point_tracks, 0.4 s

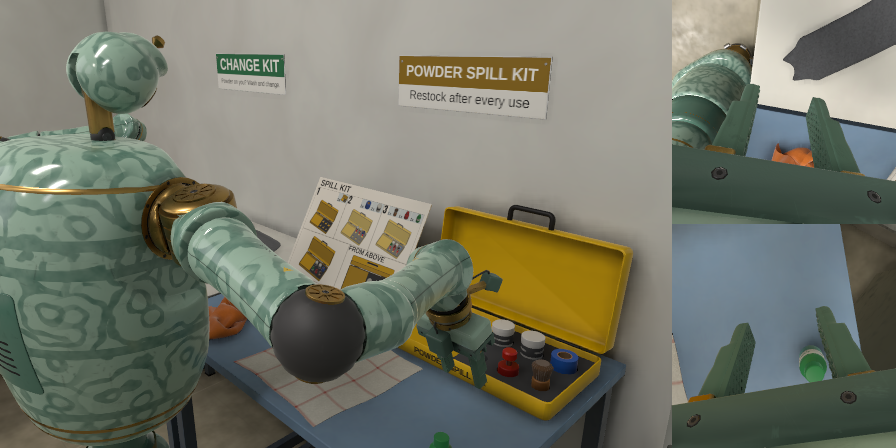R 204 235 889, 28 82 50, 66 22 -72, 51. L -523 -35 1466, 1 95 32, 75 -22 62, 40. Base. Camera 653, -2 -95 -31
0: (449.3, 314.7, 0.828)
1: (444.7, 361.1, 0.914)
2: (481.5, 379.4, 0.863)
10: (130.8, 164.9, 1.429)
11: (147.6, 207.3, 1.485)
12: (125.4, 211.9, 1.448)
base: (0.000, 0.000, 0.000)

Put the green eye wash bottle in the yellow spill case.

0: (426.4, 350.8, 0.771)
1: (421.8, 397.0, 0.857)
2: (461.0, 417.9, 0.807)
10: (130.9, 164.9, 1.429)
11: (147.6, 207.3, 1.486)
12: (125.5, 211.9, 1.448)
